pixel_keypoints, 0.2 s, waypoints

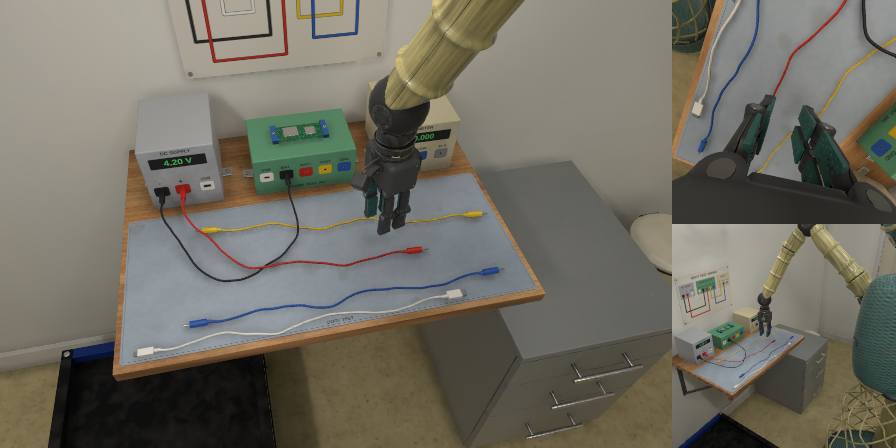R 86 -18 900, -2 66 75, -46 -67 58, 34. Camera 755, 1 -66 -75

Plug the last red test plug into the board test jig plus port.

R572425495569516493559484497
